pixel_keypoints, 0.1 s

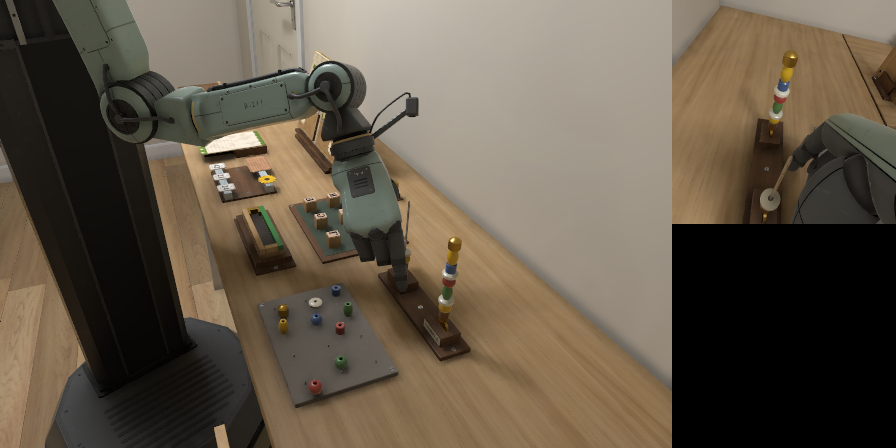R 93 42 773, 30 67 68, 3 70 -71, 76, tips 20 -10 148, 20 117 150, 8 52 90, -14 48 80. Camera 528, 0 -84 -54

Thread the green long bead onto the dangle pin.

R528453494545507489551566500t500510501i500489499m500500500r500500499
